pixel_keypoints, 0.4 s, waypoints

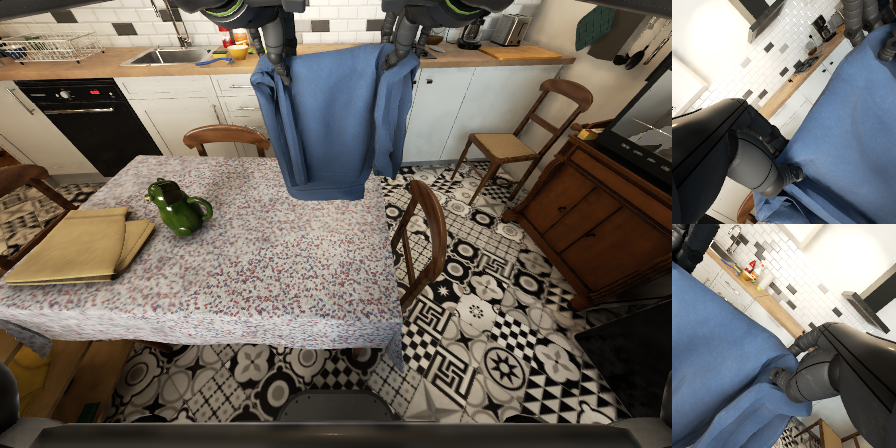R 80 -226 324, -7 32 95, -18 -94 30, 0, tips 20 45 100, 17 62 105, 2 45 108, -11 44 102, -23 45 92. L -68 -226 325, 8 32 94, -18 94 -30, 4, tips 13 -24 104, 18 -40 105, 3 -40 106, -11 -40 103, -23 -40 92. Base. Head 0 49. Camera 532, 0 -66 -75

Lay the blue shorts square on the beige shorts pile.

R596109498558273498554258498t499523482i500488498m503482490r500501501l500500500 L420110496453273499456260495t505462480i497523486m502512492r501502500l500500500 B500520506 E496502
